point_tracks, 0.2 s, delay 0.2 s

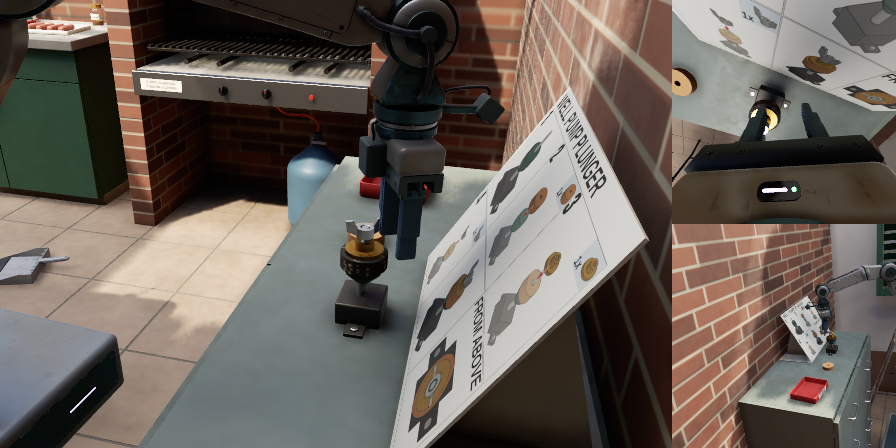R 68 13 675, -3 90 43, 23 43 -87, 50. Camera 432, 2 -90 -44
0: (404.5, 131.2, 0.623)
1: (386.5, 221.7, 0.705)
2: (406.4, 249.4, 0.644)

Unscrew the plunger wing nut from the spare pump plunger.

0: (373.9, 124.9, 0.640)
1: (360.1, 213.8, 0.723)
2: (377.3, 240.2, 0.662)
